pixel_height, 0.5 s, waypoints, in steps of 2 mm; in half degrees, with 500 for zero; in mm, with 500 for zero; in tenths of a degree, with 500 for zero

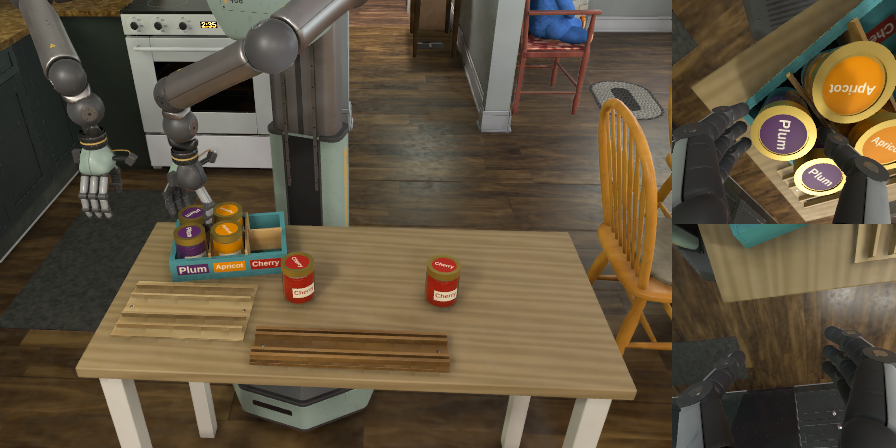R -558 765 1280, 0 100 -1, -11 -1 -99, 91, tips 0 -55 145, 23 54 146, 0 53 147, -23 54 147. L -357 800 1274, -2 100 2, 80 3 -60, 83, tips 0 49 145, 23 -47 147, 0 -51 147, -23 -47 147. Base. Camera 1703, -1 55 84, 100 2 0

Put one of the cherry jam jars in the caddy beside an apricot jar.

R108199469500500500501t500500500i500500500m500500500r500500500 L195202468500501500503t500504500i500497500m500499500r500495500 B500500500
